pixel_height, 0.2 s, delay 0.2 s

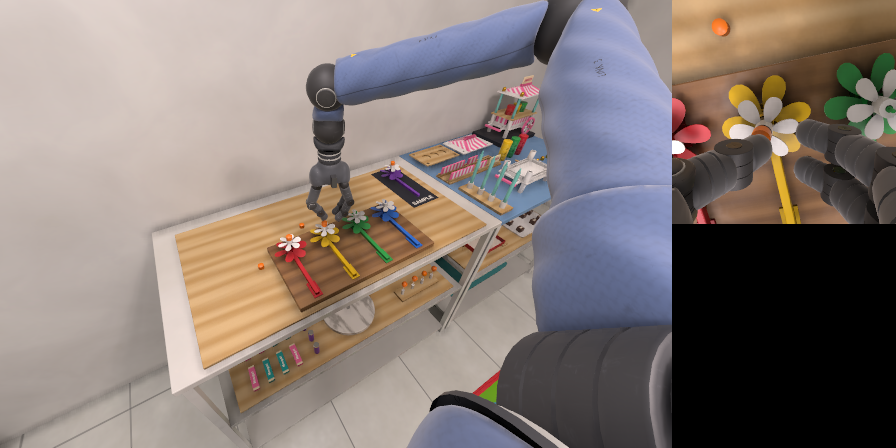R -17 528 647, 0 100 0, 96 0 27, 17, tips 0 -21 177, 15 18 178, -15 19 178. Base. Head -28 41. Camera 660, 0 66 75, 100 0 0

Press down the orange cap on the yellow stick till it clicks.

R330214125t500500500i500500500m500500500 B500500500
